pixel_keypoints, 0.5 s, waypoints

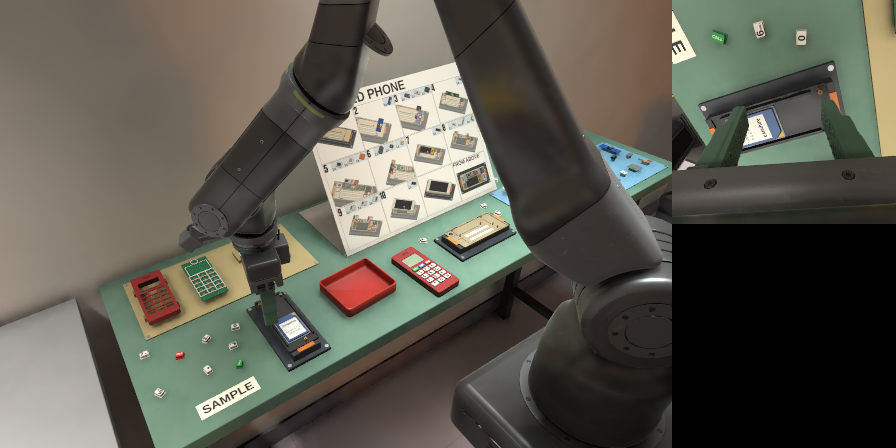R -111 122 748, 4 81 58, -34 -54 77, 62. Base. Camera 594, -4 -81 -58

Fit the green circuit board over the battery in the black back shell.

R370484585365591588402551568 B500500500
